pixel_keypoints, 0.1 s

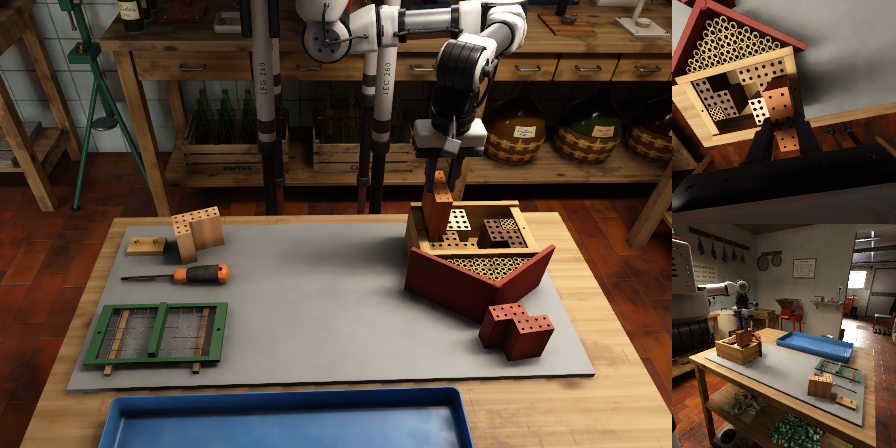R 185 -71 908, -1 74 67, -100 3 -4, 28. Base. Camera 754, 2 -74 -67

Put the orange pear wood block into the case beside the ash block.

R611362511606448509596449511 B500500500
